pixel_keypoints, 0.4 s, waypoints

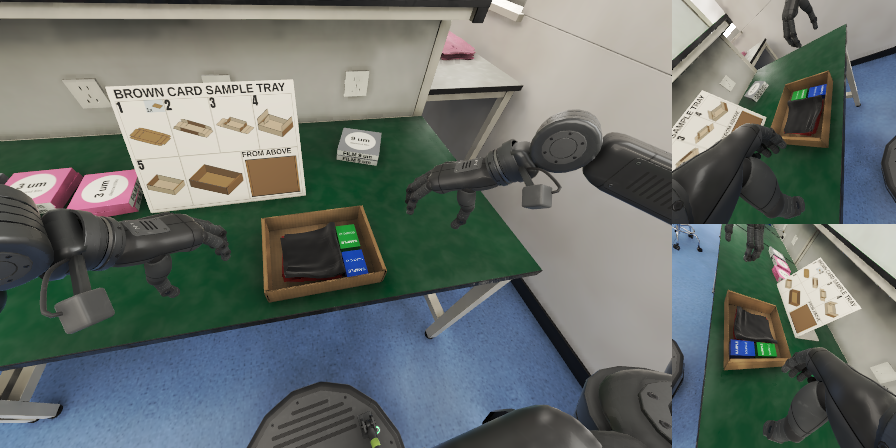R 196 -18 501, -4 62 78, -90 -37 25, 73, tips 15 3 124, 21 91 125, 4 91 125, -13 92 122, -27 91 108. L -221 76 403, -6 61 79, -62 60 -51, 73, tips 15 -3 124, 21 -91 125, 4 -91 125, -12 -92 122, -27 -90 109. Base. Head -17 43. Camera 535, 4 -62 -78

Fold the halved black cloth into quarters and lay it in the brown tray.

R645428466640515465590483479t500496500i500504500m500504500r500503500l500504498 L301512470315618463370547483t500504500i500497500m500497500r500497500l499494498 B500500500 E500500
